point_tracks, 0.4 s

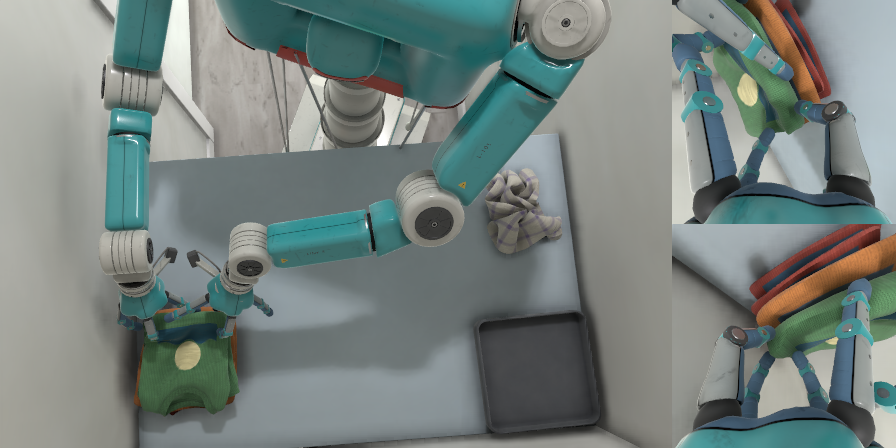R -344 183 1015, -7 65 76, 35 73 -59, 31, tips 0 -22 123, 83 0 119, 0 23 123, -24 0 123. L -218 176 1015, -38 62 68, -27 -78 56, 36, tips 0 24 123, 93 0 111, 0 -25 123, -96 0 109. Base. Camera 1932, 0 -13 -99
0: (137.9, 284.7, 0.924)
1: (149.0, 309.4, 1.030)
2: (153.0, 332.4, 1.000)
3: (0.000, -0.022, 0.123)
4: (0.083, 0.000, 0.119)
5: (0.000, 0.023, 0.123)
6: (-0.024, 0.000, 0.123)
10: (234.6, 281.8, 0.933)
11: (216.1, 304.2, 1.031)
12: (220.5, 330.4, 1.000)
13: (0.000, 0.024, 0.123)
14: (0.093, 0.000, 0.111)
15: (0.000, -0.025, 0.123)
16: (-0.096, 0.000, 0.109)
base: (0.000, 0.000, 0.000)

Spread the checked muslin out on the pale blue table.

0: (138.2, 283.9, 0.922)
1: (149.2, 305.6, 1.031)
2: (153.8, 329.2, 1.002)
3: (0.000, -0.021, 0.124)
4: (0.085, 0.000, 0.118)
5: (0.000, 0.023, 0.124)
6: (-0.024, 0.000, 0.124)
10: (233.8, 281.5, 0.930)
11: (215.9, 301.2, 1.031)
12: (220.8, 327.3, 1.003)
13: (0.000, 0.025, 0.124)
14: (0.095, 0.000, 0.109)
15: (0.000, -0.024, 0.123)
16: (-0.096, 0.000, 0.108)
